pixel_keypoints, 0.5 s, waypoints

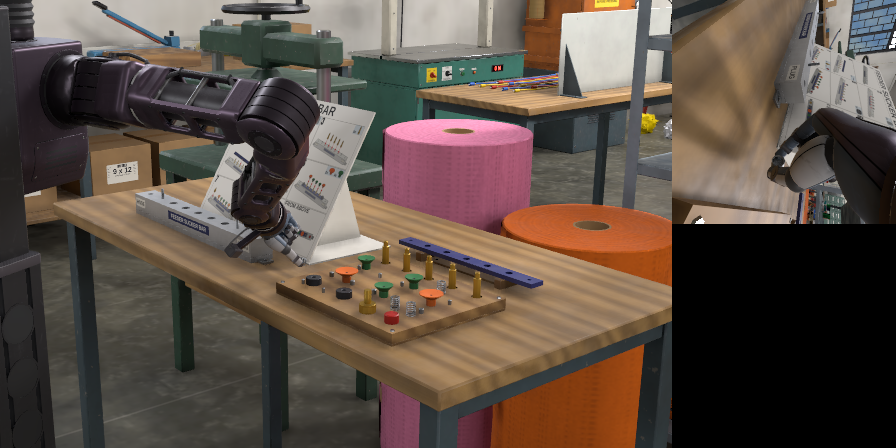R -71 60 1695, 59 67 45, -34 -30 89, 4, tips 13 27 104, 14 50 106, 6 38 52, -9 34 48, -18 35 43. Base. Camera 550, 0 -96 -27

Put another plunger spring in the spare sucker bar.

R438456503460551500458545498t501510497i501489496m500500500r500501499l501499500 B500500500
